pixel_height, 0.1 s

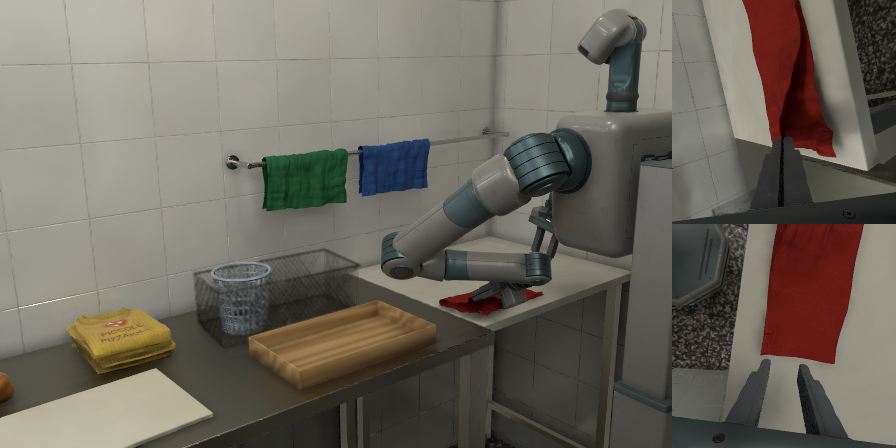R 609 609 1934, -16 97 20, -60 -26 76, 36. L 386 648 1766, -40 53 75, 25 85 -47, 2. Base. Camera 710, -1 24 97, 100 2 0

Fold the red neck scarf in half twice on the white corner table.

R538262101 L480299052486494492498 B500500500
